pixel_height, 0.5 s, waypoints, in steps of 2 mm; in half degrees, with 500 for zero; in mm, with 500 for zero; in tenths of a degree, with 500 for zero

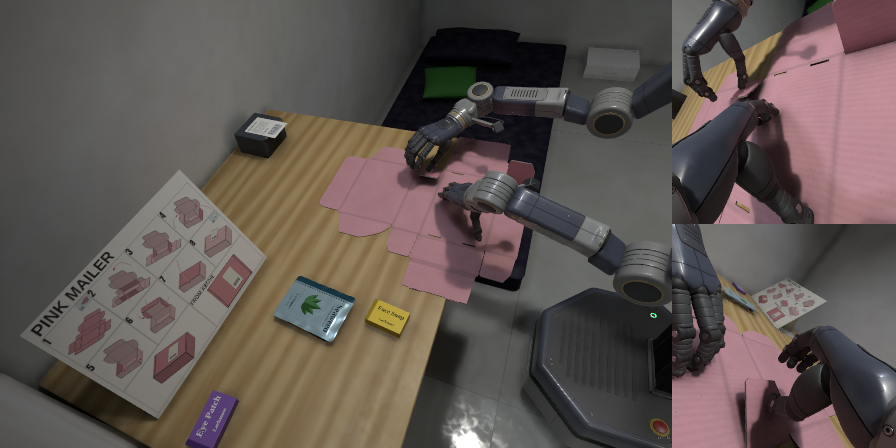R 131 778 838, -48 81 -33, -67 -59 -46, 44, tips 15 17 124, 21 76 125, 4 76 125, -12 77 122, -28 79 110. L 219 826 691, -2 100 1, 21 1 -98, 96, tips 15 24 116, 21 -119 116, 4 -119 116, -13 -120 114, -29 -116 93. Base. Camera 1613, -10 76 65, 99 14 0

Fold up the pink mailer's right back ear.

R422170413509492497499t501501500i500500500m500500500r500500500l500500500 L466221385495500497500t499497501i500500500m500508504r500500500l500500499 B500500500
